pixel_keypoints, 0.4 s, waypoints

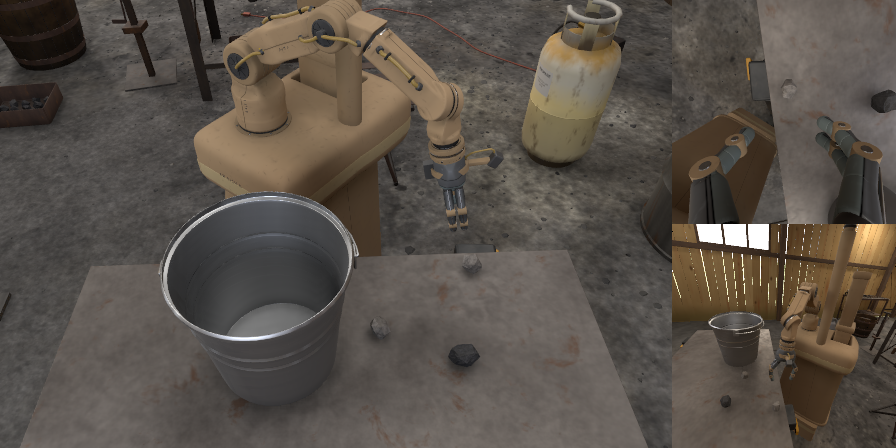R 222 -25 1011, 25 75 62, -6 65 -76, 62, tips 0 -37 122, 10 39 123, -10 39 123. Camera 1642, -4 -70 -71

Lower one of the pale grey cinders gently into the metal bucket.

R624446527635500518633541526t500501500i500495500m500495500
